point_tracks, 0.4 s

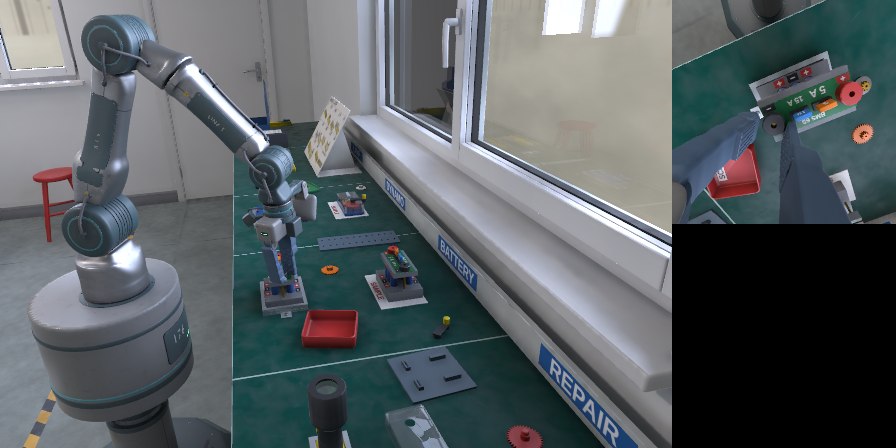R -108 105 1133, 10 89 45, 47 -44 76, 31. Base. Camera 629, -5 -92 -39
0: (279.6, 222.2, 1.079)
1: (281.2, 274.9, 1.114)
2: (293.3, 263.4, 1.153)
base: (0.000, 0.000, 0.000)

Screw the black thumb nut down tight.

0: (277.5, 223.3, 1.072)
1: (279.4, 274.3, 1.115)
2: (294.3, 267.2, 1.134)
